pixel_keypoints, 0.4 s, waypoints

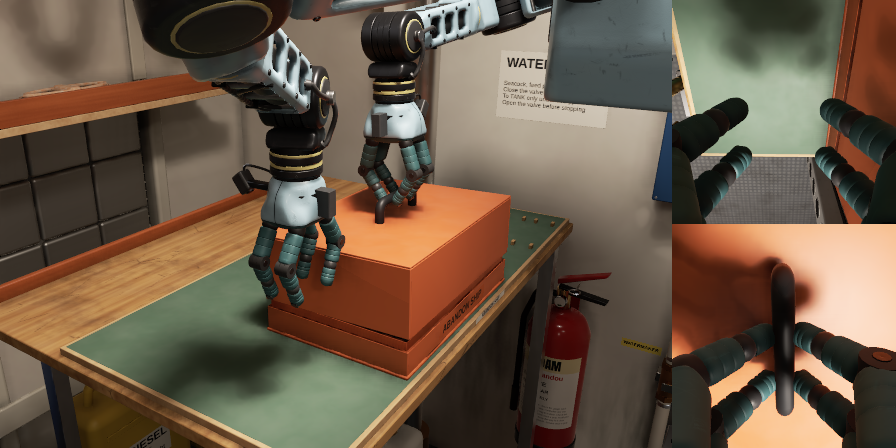R 89 -46 930, 5 95 31, 83 14 -55, 7, tips 18 -12 130, 19 12 131, -19 12 131, -19 -11 131. L -43 69 759, 1 93 36, 55 -30 78, 44, tips 19 30 131, 19 -30 131, -19 -30 131, -19 30 131. Base. Camera 1382, -1 -93 -36

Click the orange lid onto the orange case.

R560335493555455494567457498t500522488i500463474m500463474r500537474 L462442500478570500447598500t500500500i500500500m500500500r500500500 B501500500
